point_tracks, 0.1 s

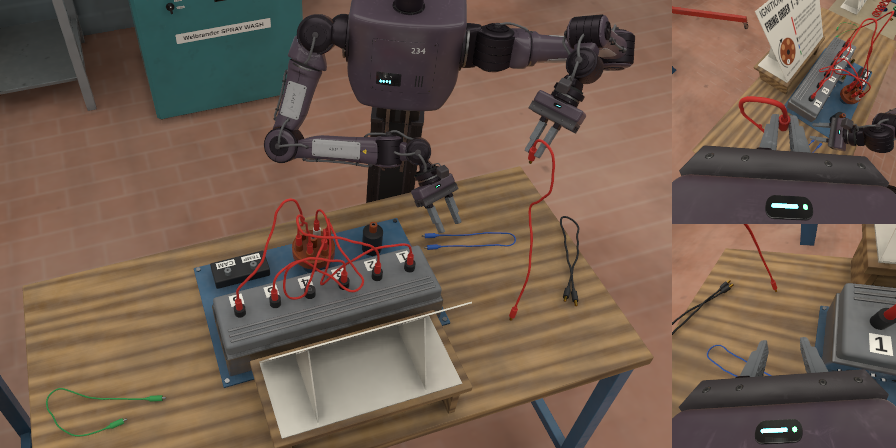R 296 -1 1906, 40 90 15, -82 43 -37, 46. L 445 -166 1629, -47 86 22, -74 -51 43, 14. Base. Camera 1590, 1 -65 -76
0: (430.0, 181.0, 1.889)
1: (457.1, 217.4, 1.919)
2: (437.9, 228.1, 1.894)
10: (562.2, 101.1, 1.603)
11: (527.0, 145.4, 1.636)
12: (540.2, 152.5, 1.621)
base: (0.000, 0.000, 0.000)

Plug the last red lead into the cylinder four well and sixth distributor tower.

0: (429.7, 181.2, 1.889)
1: (456.7, 217.5, 1.919)
2: (437.6, 228.2, 1.895)
10: (559.3, 109.5, 1.617)
11: (527.7, 155.0, 1.651)
12: (535.3, 159.1, 1.643)
